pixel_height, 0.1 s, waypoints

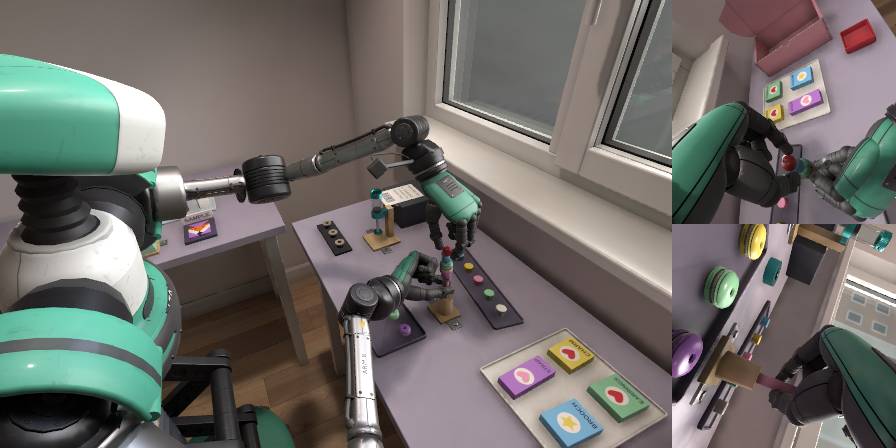R 160 524 501, 94 34 4, -4 -1 100, 0, tips 16 36 123, 16 55 125, 6 45 63, -10 43 56, -22 42 51. L 158 429 502, 0 100 0, -63 0 78, 10, tips 14 -29 124, 18 -64 126, 6 -45 74, -10 -39 67, -22 -39 60. Base. Camera 603, -6 57 82, 99 11 0

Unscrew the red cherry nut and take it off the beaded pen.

R444284079500500501501t502517493i502488495m500500500r500500500l501499501 L446248173500500500490t493487499i508514499m500501499r500500499l500500500 B500500500
